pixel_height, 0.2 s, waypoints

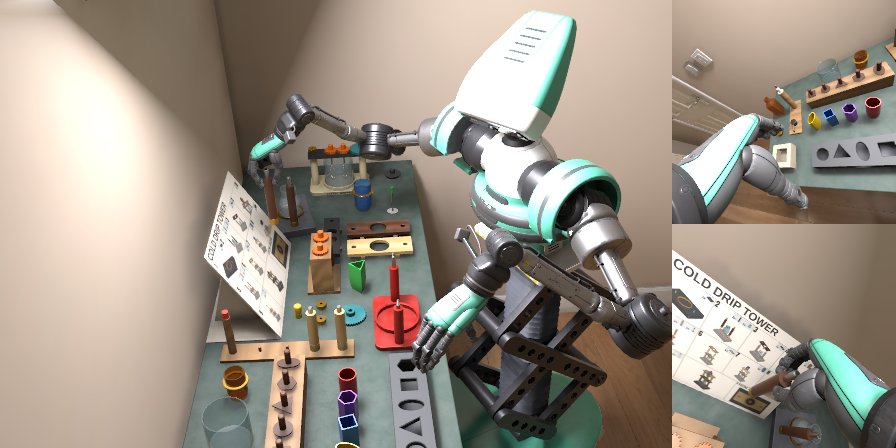R -250 930 1661, 0 100 1, -100 0 6, 17, tips 15 31 124, 24 63 125, 6 64 125, -10 42 56, -22 42 51. L 131 917 978, 0 100 0, 91 0 41, 96, tips 15 12 123, 21 -106 124, 4 -106 125, -12 -107 122, -28 -104 102. Base. Camera 1226, -4 54 84, 100 8 0

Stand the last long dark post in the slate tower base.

R267163292500499500485t502515495i499493498m500492496r500499501l501500500 L445347309500500500500 B500500500
